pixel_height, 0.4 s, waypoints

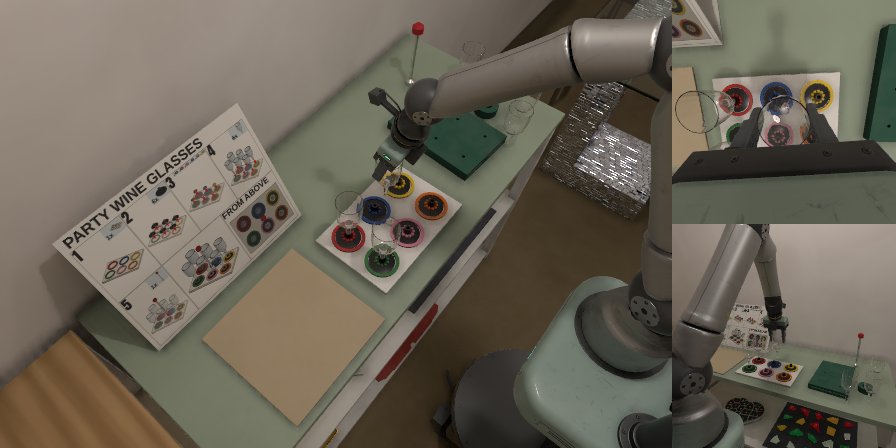R 101 811 644, -21 96 17, 62 0 79, 54. Camera 976, -1 85 53, 100 1 0

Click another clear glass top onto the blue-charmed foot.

R376169162500498500484
